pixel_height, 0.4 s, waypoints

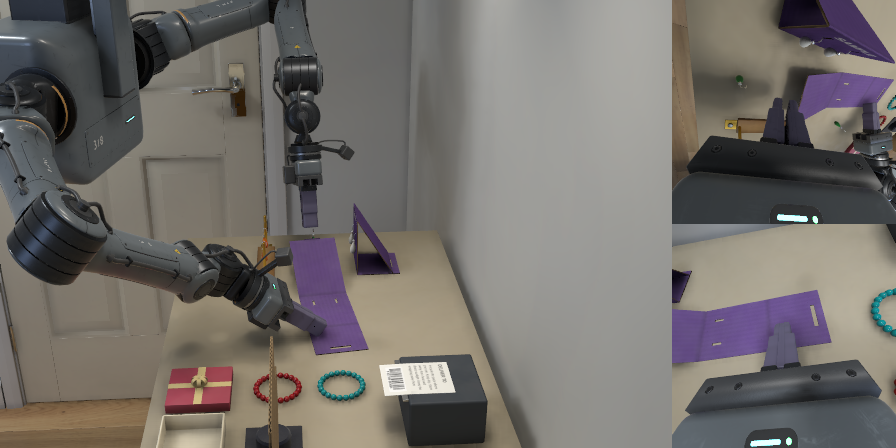R -40 778 1271, 78 60 15, 18 0 -98, 0. L -58 714 1566, 6 94 -32, 17 -33 -93, 8. Base. Camera 798, 0 42 91, 100 1 0

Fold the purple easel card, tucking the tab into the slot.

R315327016500500501500 L310227079495500499504 B500500500
